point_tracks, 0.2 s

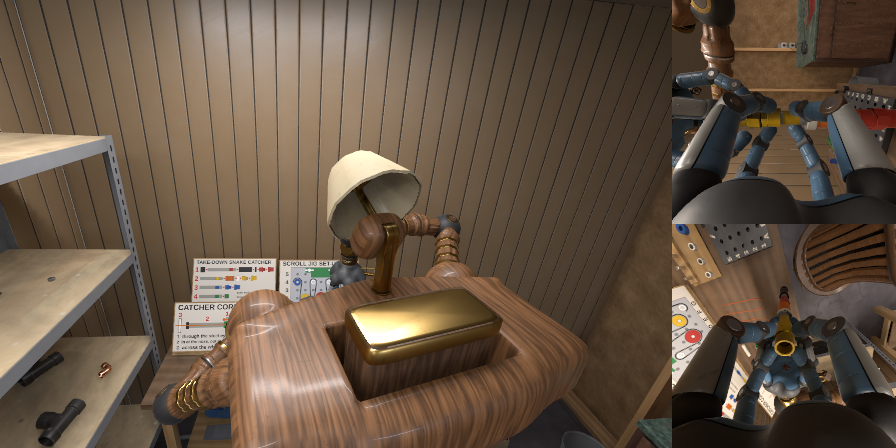R 33 292 1139, -6 92 39, -84 17 -52, 38, tips 0 -29 179, 29 0 178, 0 29 179, -29 0 179. L 20 352 1165, 98 12 -15, -17 91 -37, 33, tips 0 23 177, 28 0 178, 0 -30 178, -24 -2 178. Base. Camera 1127, 5 -92 -39
0: (346.4, 275.5, 1.092)
1: (350.5, 301.3, 1.155)
2: (337.3, 306.2, 1.124)
3: (0.000, -0.029, 0.179)
4: (0.029, 0.000, 0.178)
5: (0.000, 0.029, 0.179)
6: (-0.029, 0.000, 0.179)
10: (309.0, 312.7, 1.183)
11: (339.2, 325.5, 1.155)
12: (341.5, 310.7, 1.175)
13: (0.000, 0.023, 0.177)
14: (0.028, 0.000, 0.178)
15: (0.000, -0.030, 0.178)
16: (-0.024, -0.002, 0.178)
base: (0.000, 0.000, 0.000)

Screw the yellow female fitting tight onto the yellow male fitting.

0: (346.1, 275.6, 1.093)
1: (348.1, 299.9, 1.163)
2: (339.5, 308.0, 1.117)
10: (309.0, 312.7, 1.184)
11: (339.5, 323.4, 1.158)
12: (341.2, 312.8, 1.173)
13: (-0.002, 0.016, 0.174)
14: (0.017, -0.007, 0.173)
15: (0.007, -0.019, 0.173)
16: (-0.011, 0.007, 0.172)
